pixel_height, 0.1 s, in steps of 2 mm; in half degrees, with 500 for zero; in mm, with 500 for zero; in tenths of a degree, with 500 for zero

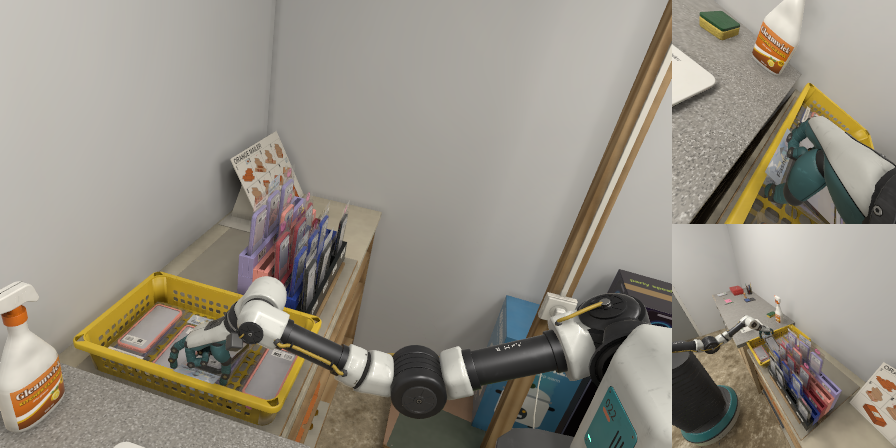R -172 713 670, -2 100 -7, -99 -1 17, 59, tips 15 5 124, 21 42 63, 4 115 124, -10 38 59, -21 38 54. Base. Camera 1650, 6 45 89, 99 -13 0

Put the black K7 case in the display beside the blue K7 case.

R203377463501500500499t500500500i500500500m500500500r500500500l501500500 B500500500
